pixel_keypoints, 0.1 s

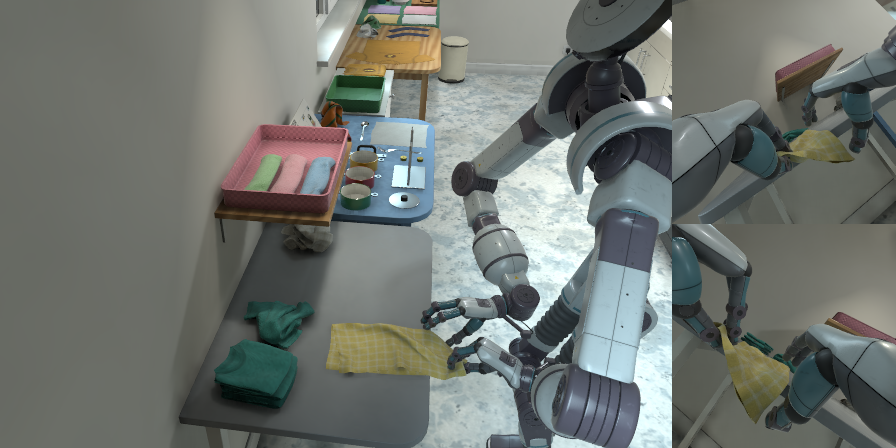R 291 304 1602, -75 61 26, -64 -57 -52, 94, tips 21 1 153, 30 115 155, 6 115 154. L 316 362 1489, -68 35 64, 58 79 19, 0, tips 21 -47 154, 30 -64 155, 5 -65 155. Base. Camera 1892, -1 -83 -56

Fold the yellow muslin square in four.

R638624501615675502592645499t500500500i500500500m500500500 L663693498627713499621700498t504465485i498524489m501511494 B500500500
